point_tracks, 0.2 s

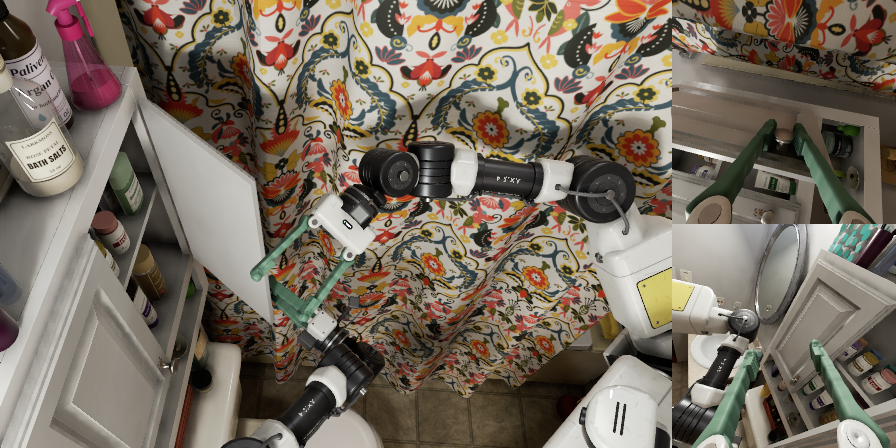R -81 103 809, -65 74 -14, -70 -67 -26, 80. L -139 134 1127, -76 -61 21, -15 48 87, 24. Camera 2357, 4 -56 -83
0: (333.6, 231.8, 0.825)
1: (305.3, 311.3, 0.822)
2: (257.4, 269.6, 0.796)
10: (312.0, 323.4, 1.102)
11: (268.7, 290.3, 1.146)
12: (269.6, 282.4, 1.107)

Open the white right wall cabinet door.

0: (333.3, 231.6, 0.826)
1: (305.1, 311.1, 0.822)
2: (257.2, 269.4, 0.796)
10: (325.4, 301.3, 1.130)
11: (280.6, 271.0, 1.166)
12: (281.8, 264.6, 1.138)
